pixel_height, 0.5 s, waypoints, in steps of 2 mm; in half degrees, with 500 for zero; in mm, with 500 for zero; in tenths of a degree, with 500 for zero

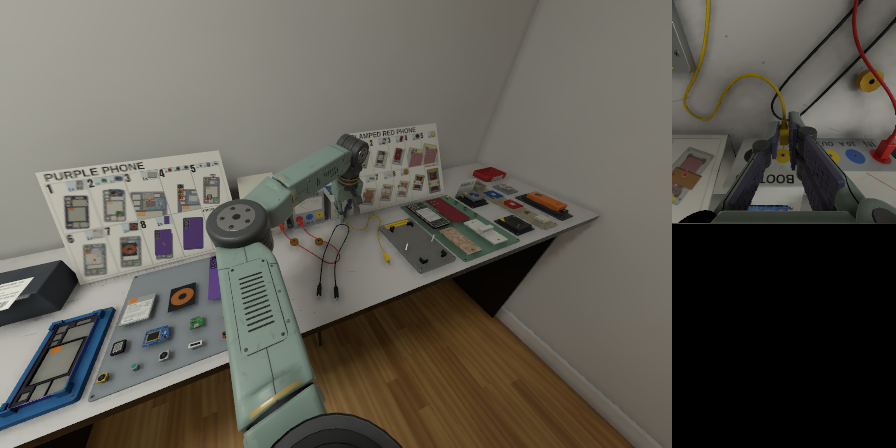R 24 446 638, -7 98 18, -92 0 -39, 11. Base. Camera 1320, 0 61 80, 100 0 0

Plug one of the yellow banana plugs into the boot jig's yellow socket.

R340211438500500500489 B500500500
